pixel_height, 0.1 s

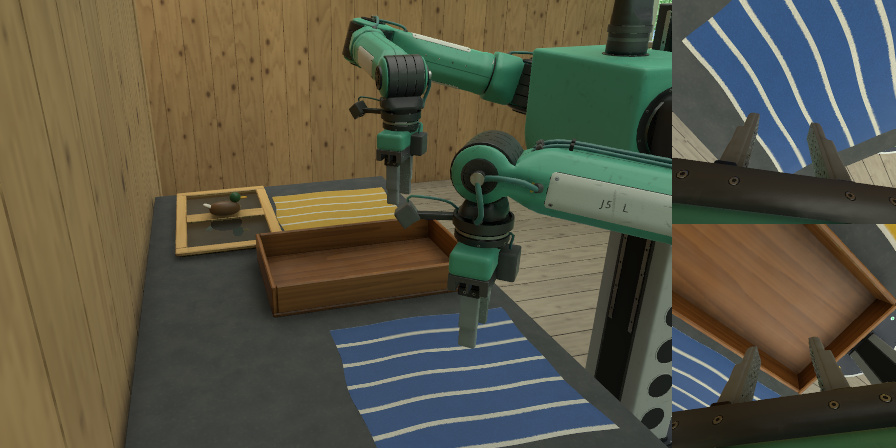R 111 355 993, 1 100 1, 45 -1 89, 51. L 168 401 620, 0 100 0, 44 0 90, 50. Base. Camera 522, -1 39 92, 100 2 0

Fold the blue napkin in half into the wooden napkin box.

R403206152500519501500 L477331116500520500500 B500500500
